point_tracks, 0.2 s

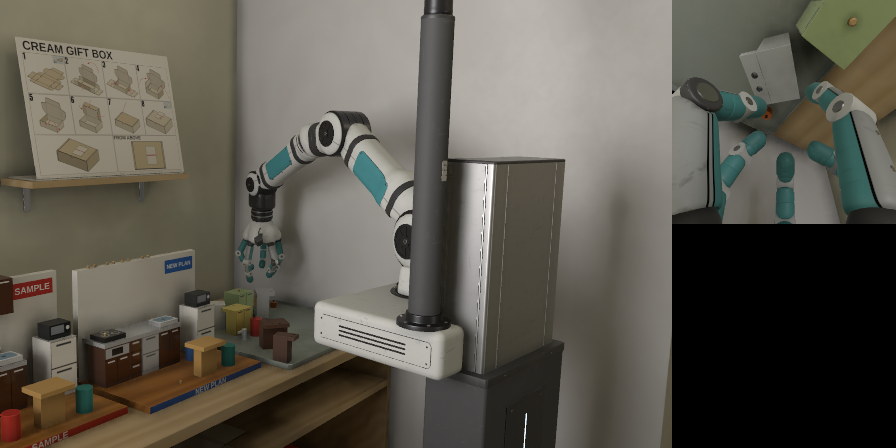R -209 131 1956, -3 96 27, -60 -24 77, 46, tips 0 -38 141, 45 -15 154, 18 26 134, -13 20 133, -26 -8 149. Base. Camera 534, 3 -99 -14
0: (260.9, 228.5, 1.923)
1: (266.9, 272.9, 1.931)
2: (254.8, 266.1, 1.981)
3: (0.000, -0.038, 0.141)
4: (0.045, -0.015, 0.154)
5: (0.018, 0.026, 0.134)
6: (-0.013, 0.020, 0.133)
7: (-0.026, -0.008, 0.149)
base: (0.000, 0.000, 0.000)

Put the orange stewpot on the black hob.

0: (260.8, 228.9, 1.923)
1: (265.8, 272.7, 1.935)
2: (255.6, 267.0, 1.977)
3: (0.000, -0.028, 0.133)
4: (0.113, -0.037, 0.129)
5: (0.014, 0.020, 0.132)
6: (-0.013, 0.019, 0.132)
7: (-0.113, -0.037, 0.129)
